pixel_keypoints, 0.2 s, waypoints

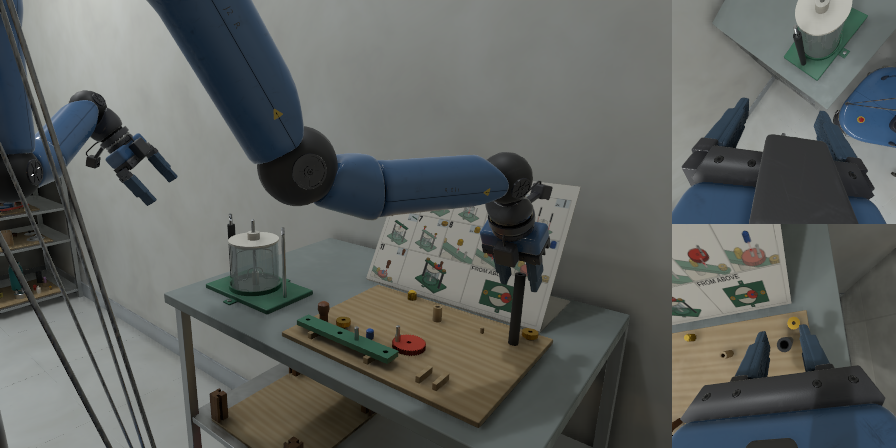R 322 95 849, 33 73 60, 76 18 -63, 42. L -413 -86 1138, 55 73 40, -20 58 -79, 94. Base. Camera 453, 0 -96 -27

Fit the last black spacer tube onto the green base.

R675505500675577486689582514 B500500500
